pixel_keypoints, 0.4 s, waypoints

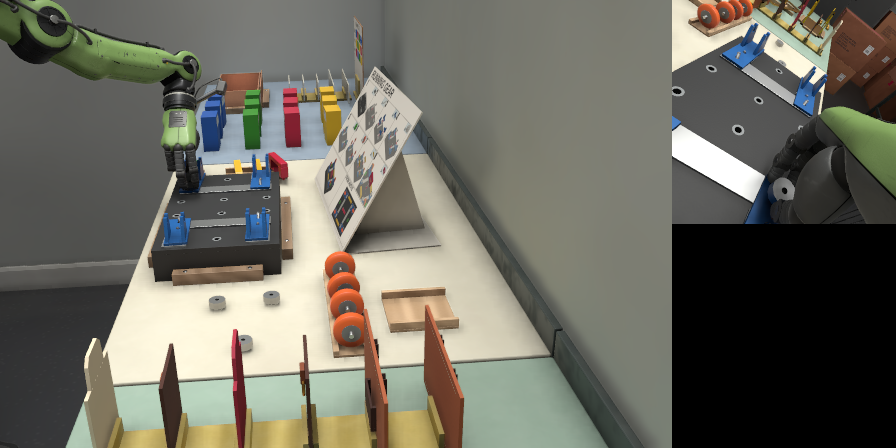R -286 -85 1451, 3 92 39, 4 39 -92, 15, tips 11 31 123, 26 59 125, 5 63 125, -10 43 56. Base. Camera 566, -3 -92 -39

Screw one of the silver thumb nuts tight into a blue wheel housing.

R348345500356428502354439498t500499500i500502500m500502500r500500501 B500500500
